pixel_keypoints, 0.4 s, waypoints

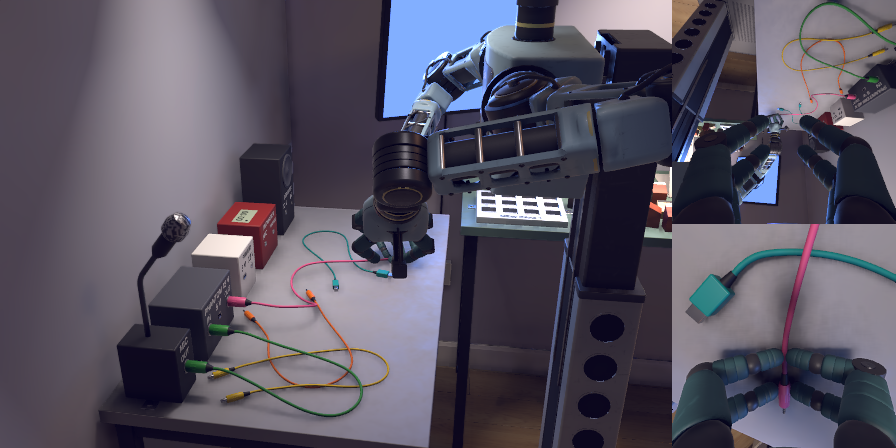R 139 89 1571, 1 91 41, -46 -36 81, 1, tips 19 -8 109, 19 9 109, -19 13 109, -19 -13 109. L 78 29 968, 2 41 91, -100 1 2, 31, tips 19 24 131, 19 -23 131, -19 -23 131, -19 24 131. Base. Camera 717, -2 -91 -41

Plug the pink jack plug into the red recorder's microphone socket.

R560486502560560504558556500t500507494i500489491m500488492r500512492 L559475500537529500570529500t500500500i500499500m500499500r500501500 B500500500
